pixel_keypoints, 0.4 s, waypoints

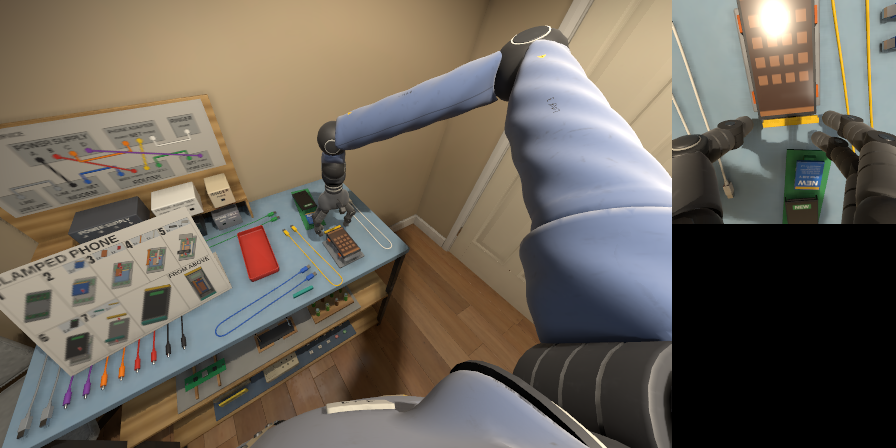R -8 6 882, 0 70 71, -94 24 -24, 83, tips 0 -51 176, 15 59 178, -15 49 178. Base. Head -15 45. Camera 695, 0 -70 -71

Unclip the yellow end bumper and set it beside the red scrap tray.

R496465495507496495486505499t500500500i500492500m500502500
